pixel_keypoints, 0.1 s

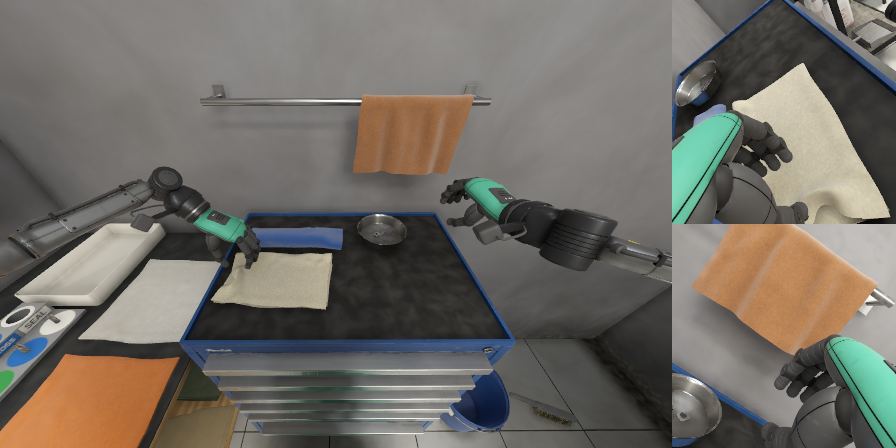R 251 -31 496, -16 26 95, -8 -97 25, 33, tips 15 23 125, 21 71 126, 4 71 125, -12 72 122, -28 74 110. L -240 93 541, 0 84 55, -100 0 1, 40, tips 15 -19 125, 21 -75 125, 4 -75 125, -13 -75 122, -27 -77 110. Base. Head 0 36. Camera 581, 0 -79 -61

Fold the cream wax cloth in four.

R644448498607514475593462501t500482500i500517500m500516500r500516500l501514500 L391490511386552510422553510t500515500i500485500m500485500r500487500l500488500 B500500500 E499500
